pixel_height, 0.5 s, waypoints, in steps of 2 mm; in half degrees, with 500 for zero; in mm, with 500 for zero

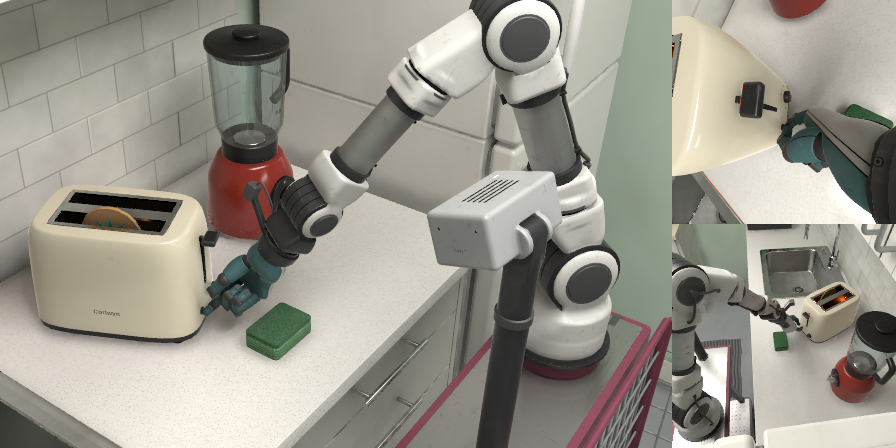R -177 851 1076, -74 45 -50, 4 77 64, 0, tips 33 78 94, 28 110 121, 6 40 64, -10 37 59. Camera 1841, 1 54 84, 100 -2 0

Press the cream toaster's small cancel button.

R223298506500500500500t500500500i502500500m500500500r500500501
